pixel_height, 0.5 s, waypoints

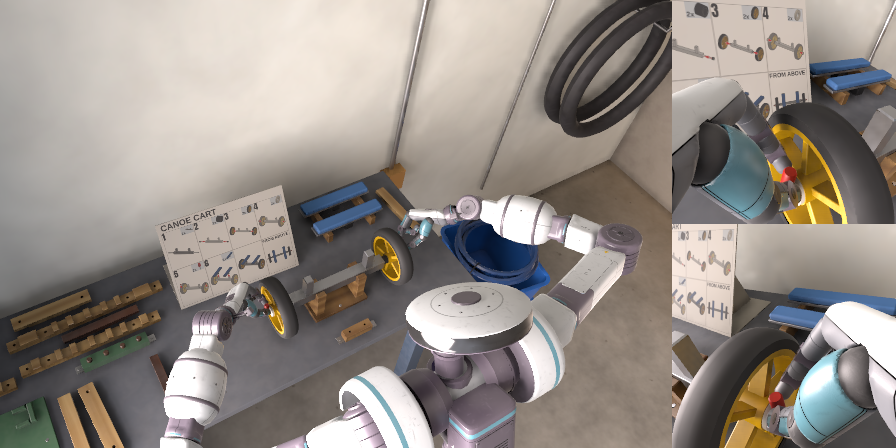R 353 1608 1239, -44 76 -47, -71 2 70, 3, tips 22 41 153, 24 73 155, 9 56 79. L -93 1609 973, 62 76 19, 27 2 -96, 3, tips 23 -42 153, 24 -75 154, 9 -55 79. Base. Camera 1758, 6 77 63, 100 -8 0

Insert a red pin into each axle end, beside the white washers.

R403242149500500500511t499493500i499508500m500499508 L263306148500500500504t500503500i500497500m500500503 B500500500
